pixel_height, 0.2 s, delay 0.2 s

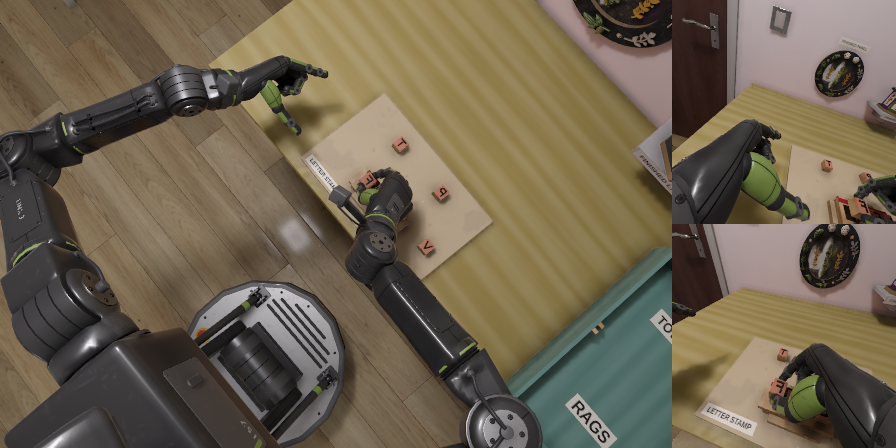R 65 906 204, -32 86 40, 78 0 62, 9, tips 17 30 124, 16 63 125, 7 45 63, -10 43 56, -22 42 51. L -48 848 342, 72 61 -33, -41 0 -91, 72, tips 15 12 123, 15 -106 124, 7 -44 74, -10 -40 66, -22 -39 59. Base. Camera 988, 0 99 14, 100 0 0

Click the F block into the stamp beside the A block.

R369183064500499500491t501519494i502482494m500500500r500499500l500500500 L308100139500500500499t500500500i500500500m500500500r500500500l500499500 B500500500
